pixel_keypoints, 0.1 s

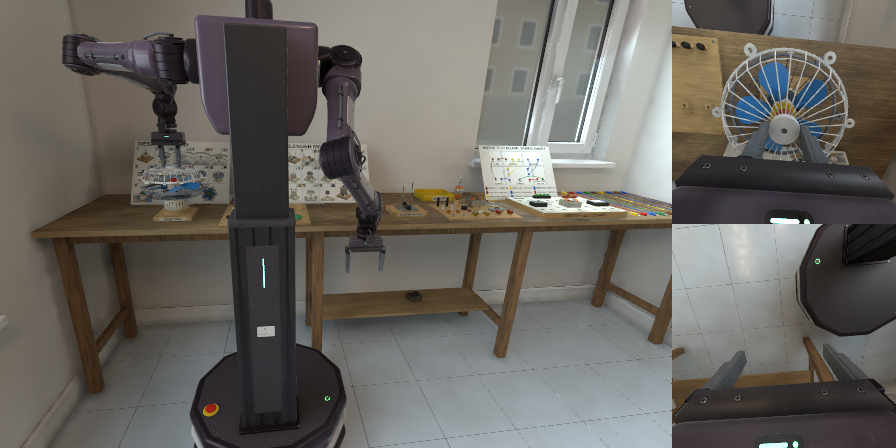R 101 159 1253, -3 95 31, -99 2 -15, 110. L -636 -231 1348, -4 95 32, -99 1 -16, 43. Base. Camera 1184, 3 -95 -31

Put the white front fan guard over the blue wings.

R529518500544564500509566500 L333369504329415505343416503 B500500500
